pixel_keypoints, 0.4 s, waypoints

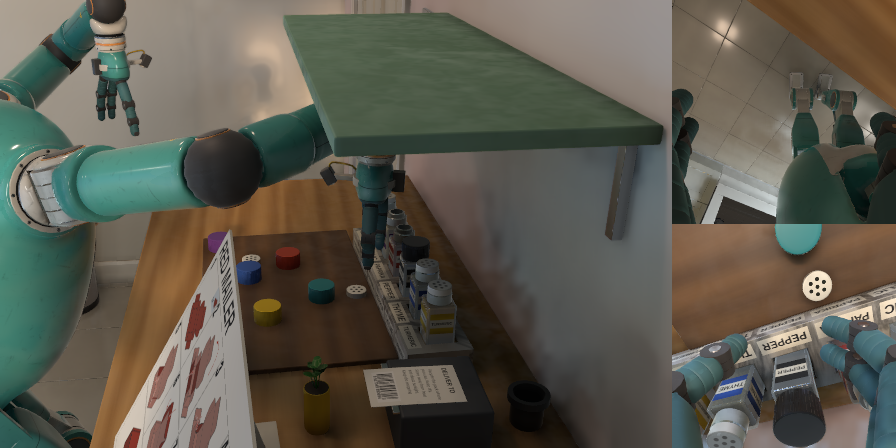R 55 40 1182, -3 92 39, 14 -38 92, 55, tips 0 -37 146, 12 36 147, -12 35 146. L -452 -216 1566, 0 92 40, 61 32 -73, 126, tips 0 75 145, 12 -74 147, -12 -74 147. Base. Camera 617, 0 -92 -40

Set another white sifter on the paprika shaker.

R530428513525550512530519514i500500500m500501500 L278259500 B500500500
